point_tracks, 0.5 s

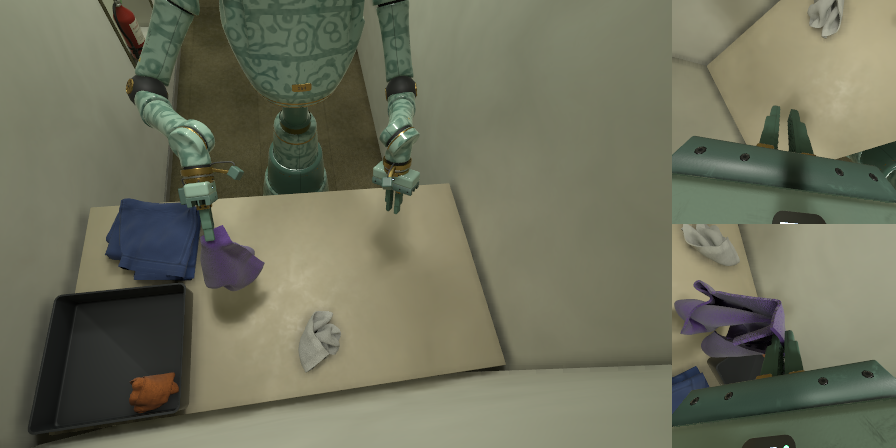R -288 25 764, 11 97 20, 20 17 -97, 4. L 157 -46 919, 4 76 65, -81 -36 47, 13. Base. Camera 1186, 10 -42 -90
0: (199.0, 181.5, 0.741)
1: (209.9, 232.9, 0.776)
2: (208.1, 235.1, 0.753)
10: (395.4, 168.7, 0.840)
11: (386.9, 204.4, 0.926)
12: (397.5, 208.4, 0.911)
base: (0.000, 0.000, 0.000)

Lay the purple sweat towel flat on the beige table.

0: (198.5, 181.9, 0.740)
1: (209.3, 233.5, 0.774)
2: (207.8, 235.3, 0.755)
10: (395.0, 168.9, 0.840)
11: (386.5, 204.6, 0.926)
12: (397.1, 208.6, 0.911)
base: (0.000, 0.052, -0.081)
